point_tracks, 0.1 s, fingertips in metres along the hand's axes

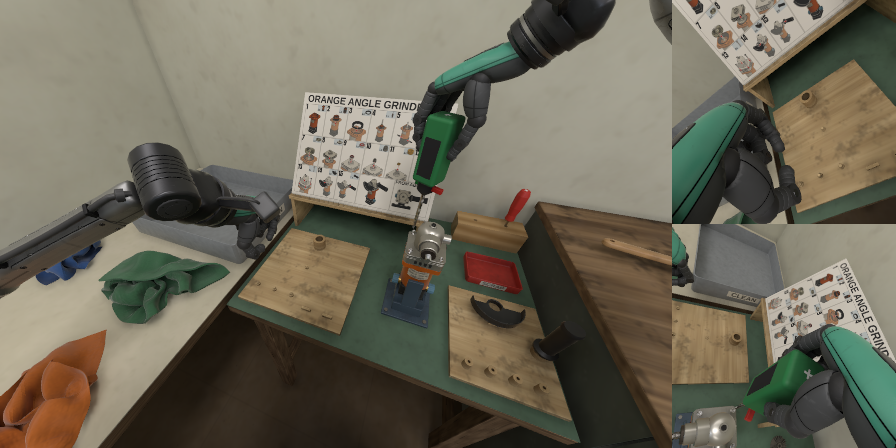R 161 -123 359, -5 77 63, -64 -51 57, 36, tips 16 22 124, 21 73 125, 4 73 125, -12 65 121, -27 69 109. L -136 43 437, 0 76 64, -27 62 -74, 7, tips 18 -31 106, 18 -63 108, 6 -44 74, -10 -40 66, -21 -39 59. Base. Head 0 31. Camera 516, 0 -77 -64
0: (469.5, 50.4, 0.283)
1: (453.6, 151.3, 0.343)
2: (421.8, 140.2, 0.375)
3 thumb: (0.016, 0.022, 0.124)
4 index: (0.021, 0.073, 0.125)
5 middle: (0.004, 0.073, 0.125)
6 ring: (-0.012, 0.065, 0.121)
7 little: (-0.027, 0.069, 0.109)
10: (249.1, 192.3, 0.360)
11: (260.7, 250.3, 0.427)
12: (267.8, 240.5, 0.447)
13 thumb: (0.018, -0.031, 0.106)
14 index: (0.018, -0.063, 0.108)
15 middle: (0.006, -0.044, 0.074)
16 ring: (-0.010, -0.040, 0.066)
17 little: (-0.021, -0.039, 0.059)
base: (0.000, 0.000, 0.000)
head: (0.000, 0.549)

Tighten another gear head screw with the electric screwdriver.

0: (470.2, 49.4, 0.282)
1: (449.6, 149.2, 0.346)
2: (426.1, 141.1, 0.369)
3 thumb: (0.018, 0.056, 0.112)
4 index: (0.020, 0.050, 0.118)
5 middle: (0.004, 0.060, 0.121)
6 ring: (-0.011, 0.065, 0.121)
10: (249.0, 192.3, 0.359)
11: (260.5, 250.4, 0.426)
12: (267.7, 240.4, 0.447)
